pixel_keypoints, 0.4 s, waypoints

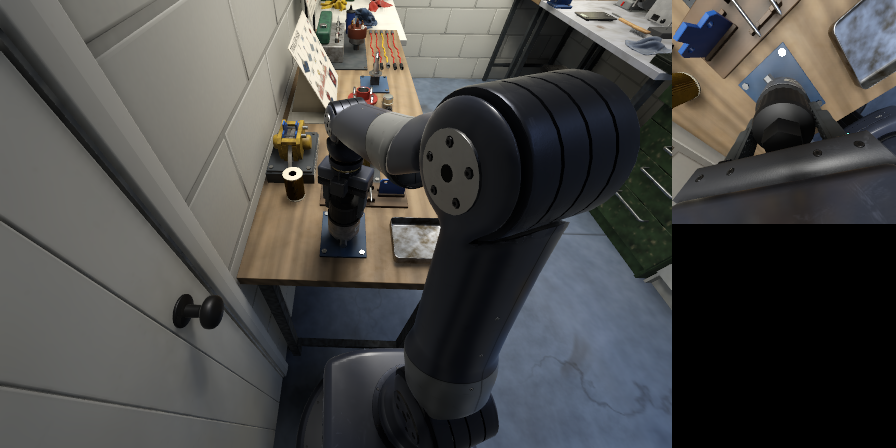R 20 -41 651, 0 63 78, 91 32 -26, 71. Base. Camera 597, 0 -62 -78

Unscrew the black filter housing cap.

R509412496491474474524469519 B500500500
